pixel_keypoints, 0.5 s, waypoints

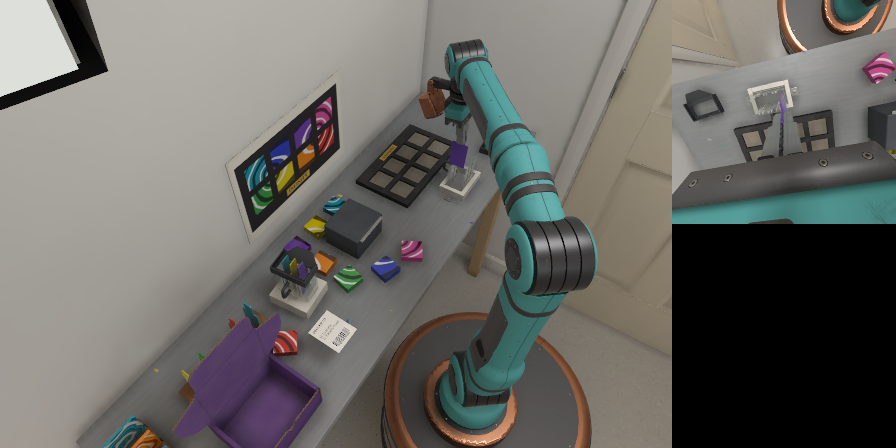R 332 -226 1291, 14 69 71, -58 64 -50, 2. Base. Camera 1073, -5 -64 -77

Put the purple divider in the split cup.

R630315516629371514627376517 B500500500
